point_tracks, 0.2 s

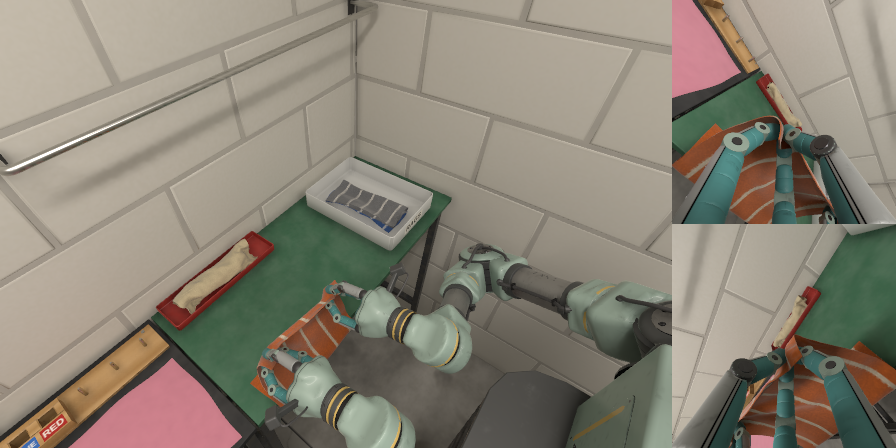R -7 138 731, -75 -23 62, 23 78 58, 1, tips 0 -3 148, 8 7 148, -8 8 148. L -117 237 643, -75 -22 62, -24 -79 -57, 0, tips 0 3 148, 8 -7 148, -9 -5 148. Base. Camera 1625, -3 -70 -72
0: (380.6, 314.3, 0.657)
1: (330.4, 287.7, 0.725)
2: (332.9, 294.6, 0.738)
3: (0.000, -0.003, 0.148)
4: (0.008, 0.007, 0.148)
5: (-0.008, 0.008, 0.148)
10: (318.1, 390.1, 0.568)
11: (267.6, 352.4, 0.637)
12: (271.4, 358.9, 0.648)
13: (0.000, 0.003, 0.148)
14: (0.008, -0.007, 0.148)
15: (-0.009, -0.005, 0.148)
base: (0.000, 0.000, 0.000)

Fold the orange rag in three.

0: (373.7, 312.6, 0.671)
1: (324.0, 284.2, 0.735)
2: (328.4, 296.0, 0.756)
3: (0.000, 0.016, 0.136)
4: (-0.014, -0.008, 0.131)
5: (0.014, -0.007, 0.132)
10: (311.9, 386.8, 0.581)
11: (261.4, 347.4, 0.645)
12: (268.6, 359.3, 0.667)
13: (0.000, -0.016, 0.136)
14: (-0.014, 0.009, 0.131)
15: (0.014, 0.008, 0.131)
